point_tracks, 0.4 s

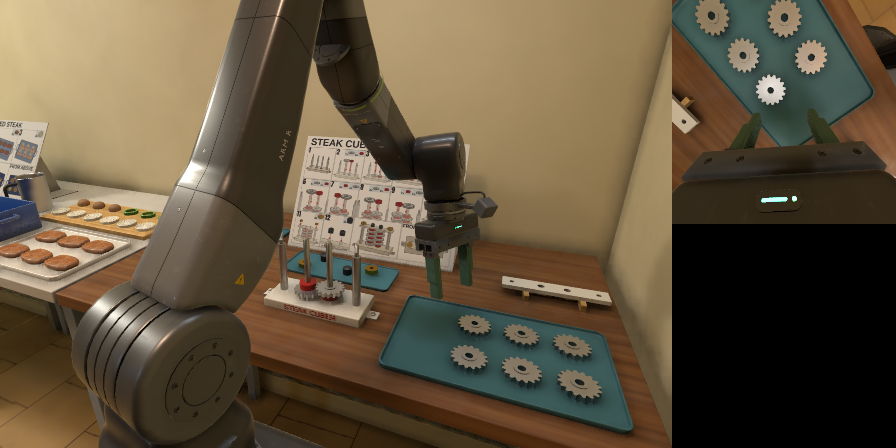R 203 107 706, 13 98 18, -83 21 -52, 66. Base. Camera 443, -1 -93 -37
0: (445.4, 216.9, 0.684)
1: (466.9, 276.9, 0.728)
2: (433.5, 290.9, 0.683)
base: (0.000, 0.000, 0.000)

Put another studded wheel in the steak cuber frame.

0: (478.1, 240.9, 0.657)
1: (476.6, 292.5, 0.735)
2: (466.9, 317.0, 0.664)
